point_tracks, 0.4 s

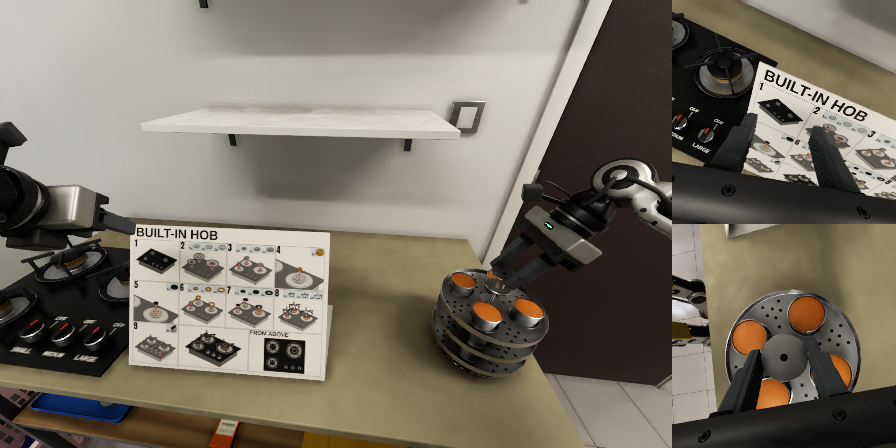R 317 90 465, -50 72 49, 7 -52 85, 43. L -365 8 394, -10 23 97, 99 -7 12, 53. Base. Camera 540, 0 -85 -53
0: (565.7, 225.6, 0.406)
1: (513.7, 283.7, 0.438)
2: (496.7, 260.5, 0.491)
10: (19.3, 204.8, 0.278)
11: (129.6, 226.3, 0.398)
12: (78.7, 229.6, 0.389)
base: (0.000, 0.000, 0.000)

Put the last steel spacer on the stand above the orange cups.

0: (563.4, 229.4, 0.410)
1: (510.6, 284.6, 0.446)
2: (496.5, 264.9, 0.491)
10: (19.1, 204.8, 0.277)
11: (129.5, 226.3, 0.398)
12: (78.6, 229.7, 0.389)
